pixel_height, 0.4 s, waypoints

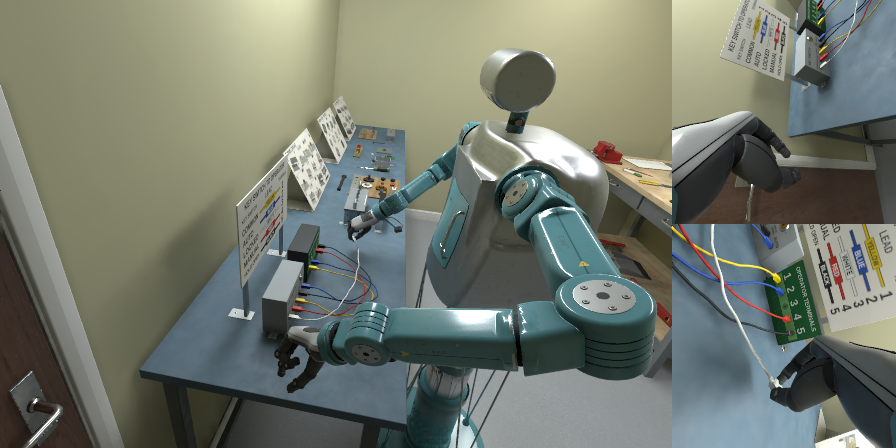R 126 710 1209, -19 90 38, -95 -7 -30, 0, tips 14 36 124, 16 58 125, 7 44 65. L -44 557 440, -39 90 -19, 57 7 -82, 9, tips 15 -29 124, 16 -65 125, 6 -43 74. Base. Camera 770, 4 48 88, 100 -8 0

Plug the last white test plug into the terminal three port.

R352233090500465500500t501506498i501495498m500501500 L287377212500500500501t500501500i500500500m500500500
